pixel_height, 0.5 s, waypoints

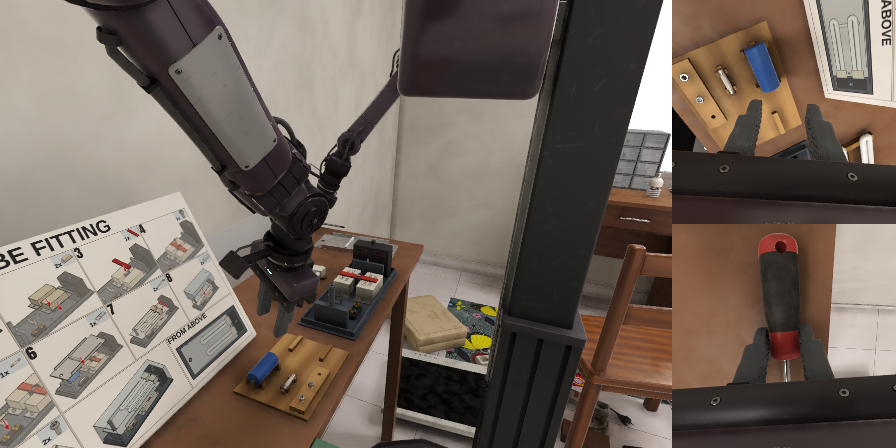R -76 421 1157, -42 90 12, 28 0 96, 27. L -93 348 506, -22 96 20, -64 -29 71, 39. Base. Camera 454, 1 35 94, 100 -2 0

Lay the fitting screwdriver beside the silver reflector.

R309220033500500500490 L272340077496449505500 B500500500
